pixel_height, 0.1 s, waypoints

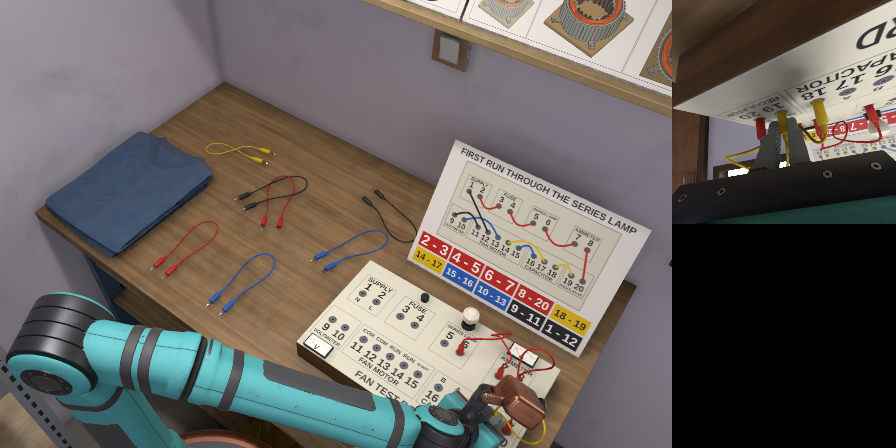R 271 1073 483, 60 66 46, -61 0 79, 11. Camera 1153, 0 75 66, 100 1 0

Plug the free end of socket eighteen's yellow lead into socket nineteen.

R491416079499500501510
